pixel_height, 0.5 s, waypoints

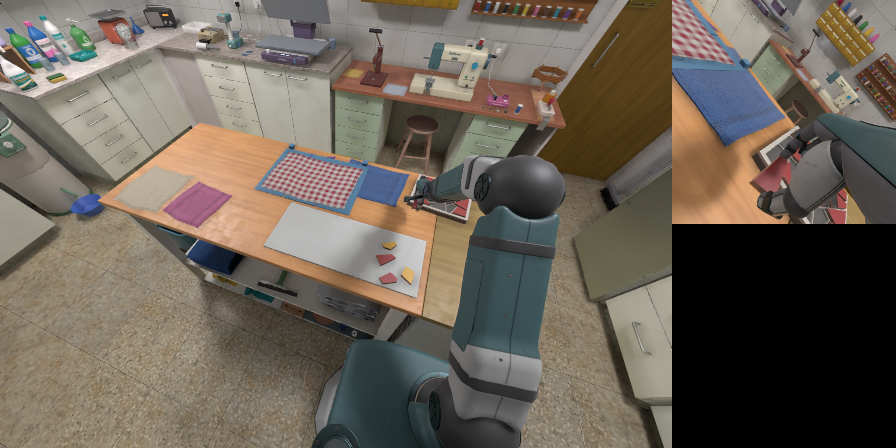R 315 683 622, 6 99 9, 13 -10 99, 31, tips 15 15 125, 15 78 126, 6 44 69. Base. Head 19 53. Camera 772, 0 80 60, 100 0 0

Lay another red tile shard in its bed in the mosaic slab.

R421183070508502497486t500505500i500496500m500500500 B500500500
